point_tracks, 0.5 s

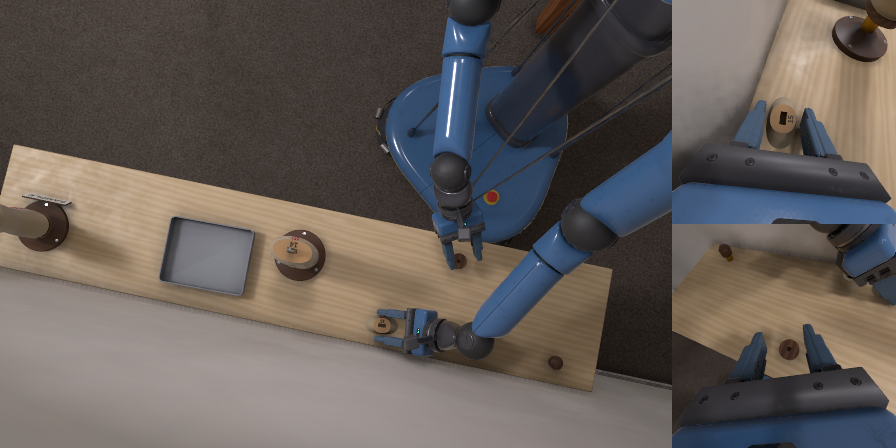R 275 72 1315, 24 78 58, -95 31 -3, 50. L 105 225 1354, -76 -3 65, 11 -99 8, 47. Base. Camera 1389, 0 -9 -100
0: (455.9, 212.3, 1.246)
1: (478.3, 251.4, 1.316)
2: (447.6, 261.5, 1.315)
10: (428.9, 332.5, 1.276)
11: (383.8, 309.5, 1.357)
12: (380.8, 340.0, 1.352)
base: (0.000, 0.000, 0.000)

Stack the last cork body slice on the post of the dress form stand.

10: (429.2, 333.1, 1.264)
11: (383.0, 317.2, 1.344)
12: (381.4, 333.3, 1.341)
